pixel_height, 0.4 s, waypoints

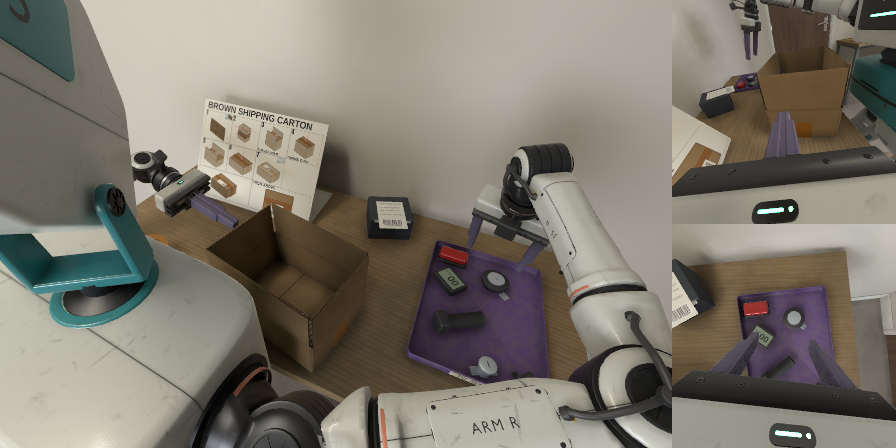R 349 478 450, 19 95 24, 78 0 -63, 92. L -235 507 559, 85 31 -42, -44 0 -90, 0. Base. Camera 642, 2 67 74, 100 -3 0

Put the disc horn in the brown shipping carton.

R505263115504500498500 L231221134500500500501 B500500500
